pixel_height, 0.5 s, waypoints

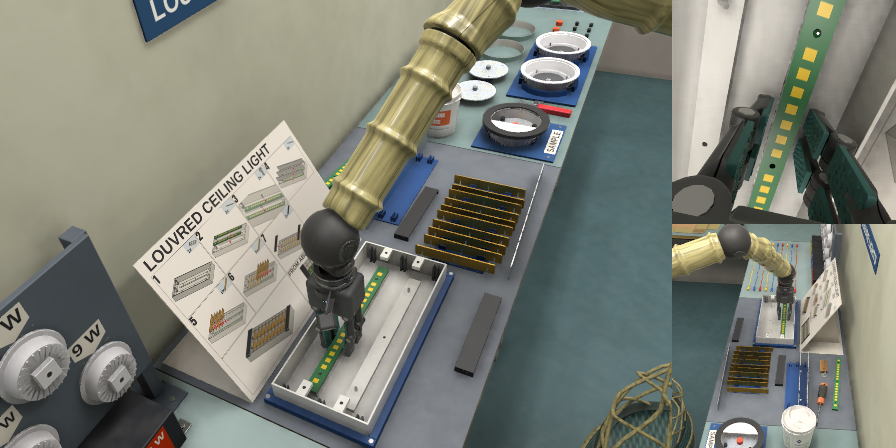R -53 786 602, 0 100 0, -89 0 45, 32. Camera 812, -5 66 75, 100 8 0

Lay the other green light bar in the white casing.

R339322059500500500500
